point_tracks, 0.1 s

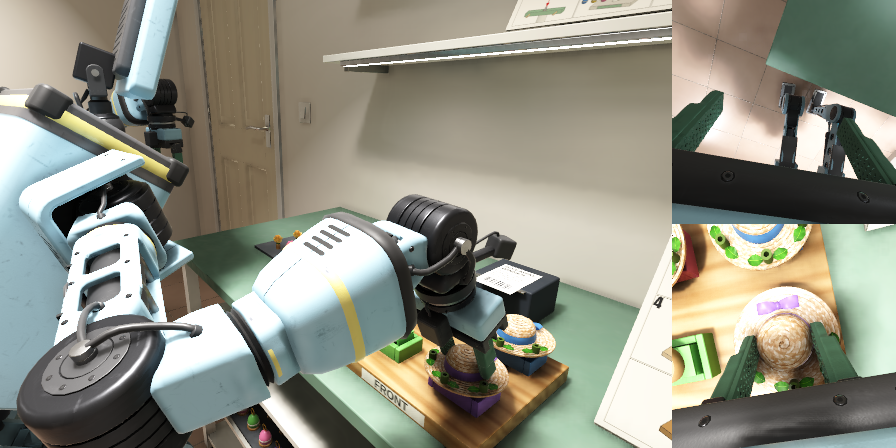R 169 171 518, 35 78 52, 61 24 -76, 50. L -453 -137 1082, 0 95 31, 73 21 -65, 110. Base. Camera 407, 0 -95 -31
0: (446.4, 291.0, 0.455)
1: (443.2, 341.9, 0.545)
2: (489.5, 368.4, 0.492)
10: (162.0, 127.1, 1.045)
11: (179.3, 175.6, 1.039)
12: (157.4, 169.5, 1.124)
base: (0.000, 0.000, 0.000)

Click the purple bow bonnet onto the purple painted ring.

0: (446.5, 291.1, 0.456)
1: (437.9, 339.0, 0.552)
2: (496.2, 372.3, 0.485)
10: (162.0, 127.1, 1.045)
11: (179.3, 175.6, 1.039)
12: (157.5, 169.5, 1.124)
